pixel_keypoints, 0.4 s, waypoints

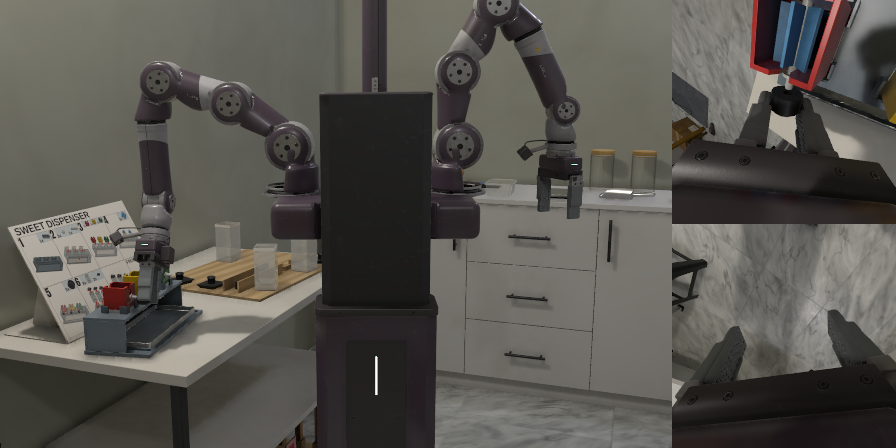R 503 -32 1713, 1 98 19, -37 -17 91, 94. L -419 162 1688, -4 96 -28, 16 28 95, 31. Base. Camera 592, -1 -98 -19

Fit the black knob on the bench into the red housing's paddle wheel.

R722398500736483500704472500 L318529500316609498308604503 B500500500
